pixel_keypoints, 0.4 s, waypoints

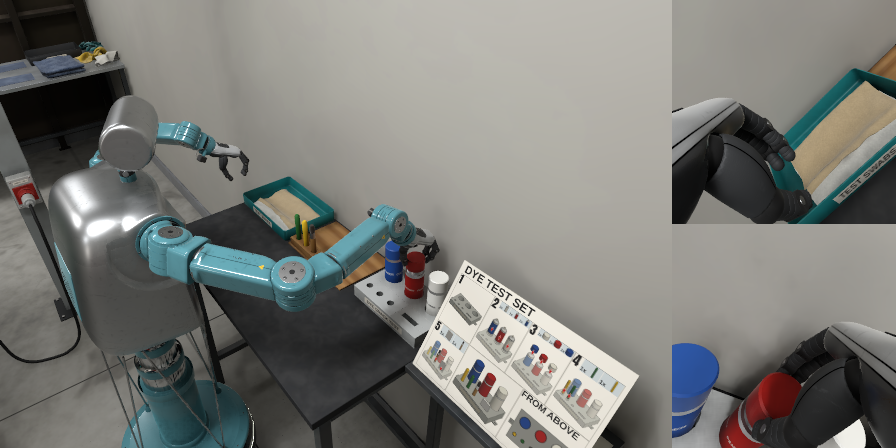R 215 95 1379, -2 71 70, 93 -25 27, 42, tips 16 17 124, 21 74 125, 4 75 125. L -339 -170 1744, 16 76 62, -84 44 -32, 33, tips 15 -23 124, 21 -71 125, 4 -71 125. Base. Camera 1038, -4 -82 -57

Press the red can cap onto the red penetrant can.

R584509505570558506585552503t502534490i499480495m501487496 L391380500393431499409419501t500500500i500500500m500500500 B500500500
